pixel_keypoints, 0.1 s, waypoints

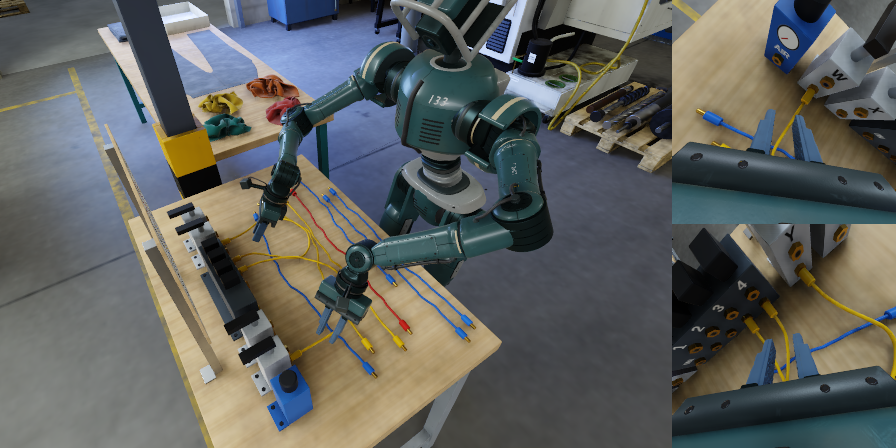R -225 29 1083, -45 76 46, -13 -57 81, 25. L -19 246 853, -37 86 35, -83 -47 29, 25. Base. Camera 870, -2 -71 -70

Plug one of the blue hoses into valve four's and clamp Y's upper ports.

R435462507418512518422499517 L511594508488657496506669502 B501500500
